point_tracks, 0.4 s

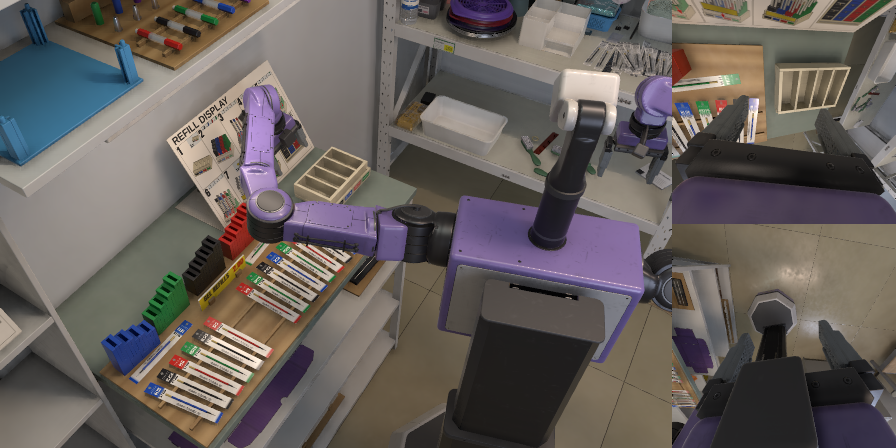R 650 -115 1415, 1 68 73, 97 18 -18, 94. L -121 -177 1642, 26 51 82, 62 -74 26, 94. Base. Camera 1265, -1 -68 -73
0: (642.8, 129.7, 1.327)
1: (597.9, 167.8, 1.426)
2: (651.3, 175.9, 1.405)
10: (273.1, 125.9, 1.543)
11: (302.5, 139.6, 1.657)
12: (274.6, 170.8, 1.627)
base: (0.000, 0.000, 0.000)

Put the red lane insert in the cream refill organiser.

0: (642.8, 129.9, 1.328)
1: (598.0, 167.9, 1.426)
2: (651.3, 176.1, 1.406)
10: (237.2, 137.0, 1.467)
11: (260.6, 159.9, 1.586)
12: (230.8, 187.7, 1.529)
